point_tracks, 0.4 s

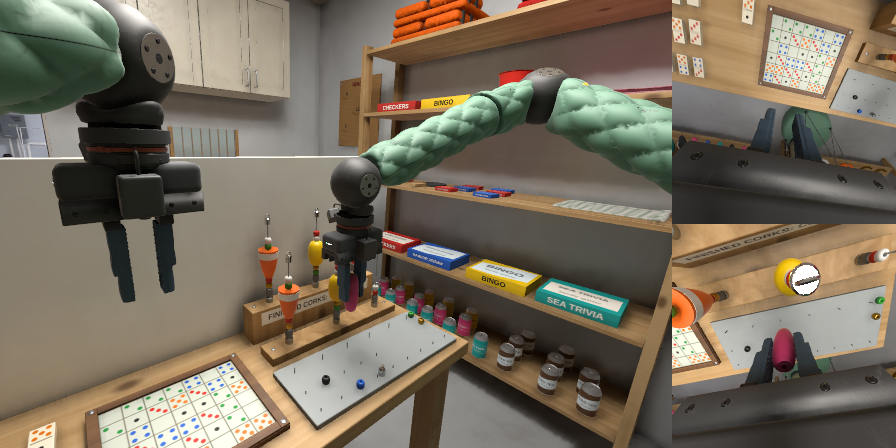R 29 129 605, -3 97 25, 77 -14 62, 26. L -193 61 324, -2 97 25, 77 -14 62, 24. Camera 401, 3 -97 -25
0: (352.7, 230.2, 0.575)
1: (341.1, 294.2, 0.591)
2: (359.0, 287.6, 0.620)
10: (130.4, 163.1, 0.295)
11: (170.0, 277.0, 0.338)
12: (120.5, 288.0, 0.311)

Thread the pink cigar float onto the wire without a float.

0: (363.3, 180.2, 0.596)
1: (352.4, 243.1, 0.613)
2: (368.3, 239.2, 0.640)
10: (130.7, 163.0, 0.295)
11: (170.0, 277.0, 0.338)
12: (120.6, 287.9, 0.311)
